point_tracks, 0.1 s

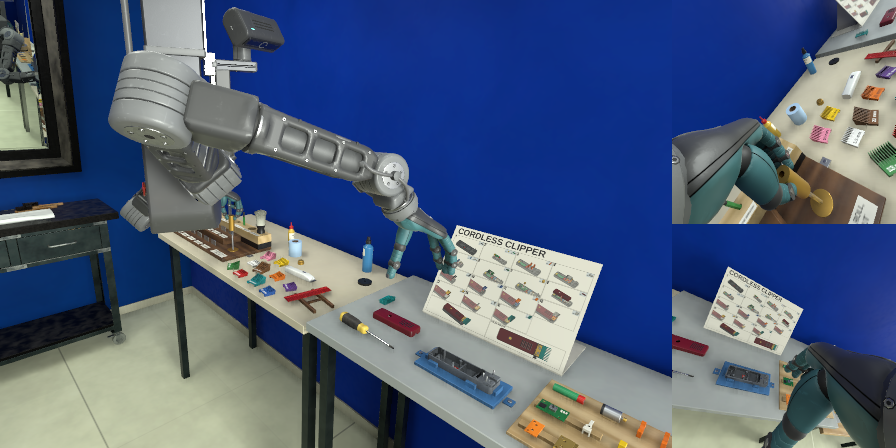R 159 88 803, -3 95 30, 92 -9 38, 96, tips 15 -12 123, 21 106 124, 4 106 125, -13 107 122. L -448 -31 1759, -3 96 29, -97 4 -23, 17, tips 15 -30 124, 24 -61 125, 7 -63 125, -10 -43 56. Base. Camera 1534, 3 -95 -30
0: (422.2, 208.6, 0.767)
1: (390.4, 271.7, 0.781)
2: (440.7, 264.2, 0.825)
3: (0.015, -0.012, 0.123)
4: (0.021, 0.106, 0.124)
5: (0.004, 0.106, 0.125)
6: (-0.013, 0.107, 0.122)
10: (229.2, 188.3, 1.723)
11: (226.0, 215.9, 1.755)
12: (234.8, 215.7, 1.763)
13: (0.015, -0.030, 0.124)
14: (0.024, -0.061, 0.125)
15: (0.007, -0.063, 0.125)
16: (-0.010, -0.043, 0.056)
base: (0.000, 0.000, 0.000)

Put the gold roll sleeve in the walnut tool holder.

10: (229.1, 189.7, 1.726)
11: (227.7, 217.1, 1.759)
12: (232.9, 217.0, 1.764)
13: (0.016, -0.042, 0.120)
14: (0.023, -0.054, 0.123)
15: (0.006, -0.056, 0.122)
16: (-0.010, -0.042, 0.056)
